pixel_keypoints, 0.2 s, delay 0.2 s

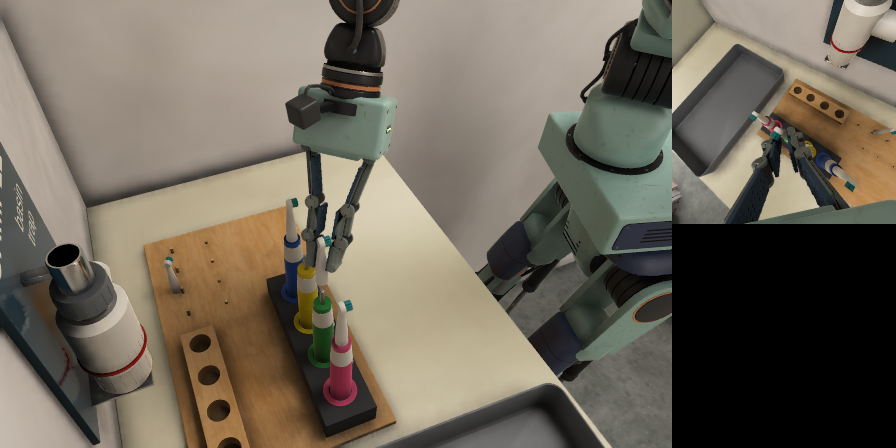R -12 31 632, -15 93 34, -94 -24 23, 12. Base. Camera 721, 0 -70 -71

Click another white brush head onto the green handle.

R503399513495550514481544510
